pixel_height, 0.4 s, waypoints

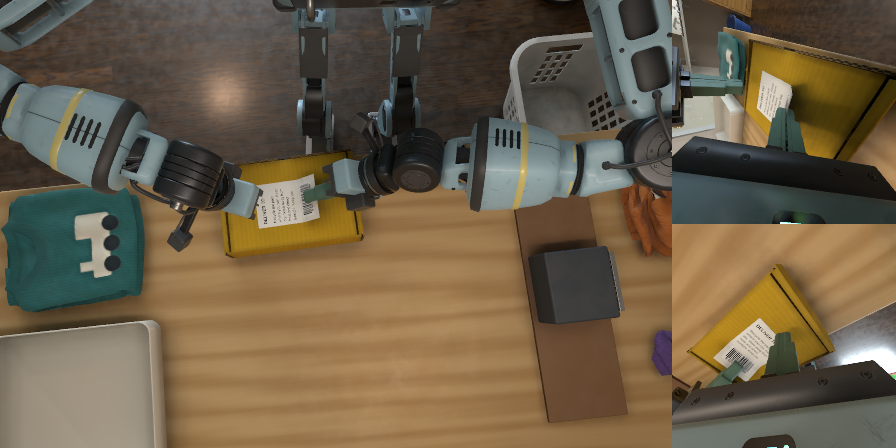R -155 831 159, 13 99 1, -95 12 30, 0. L -36 849 177, -76 64 -11, 64 76 9, 0. Base. Camera 942, 0 99 15, 100 0 0

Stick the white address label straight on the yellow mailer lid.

R264203085500500500500 L312195093500500500505 B500500500
